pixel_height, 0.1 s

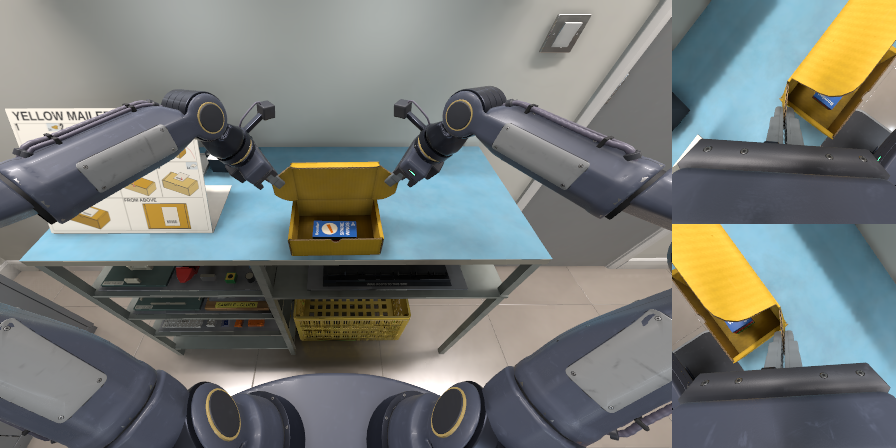R 127 378 467, -37 86 35, 51 -13 85, 2. L -132 378 460, 35 86 37, 56 12 -82, 2. Base. Head 0 49. Camera 535, 0 75 66, 100 0 0

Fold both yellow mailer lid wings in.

R389180156500519503501 L278182156501481497501 B500500500 E500500
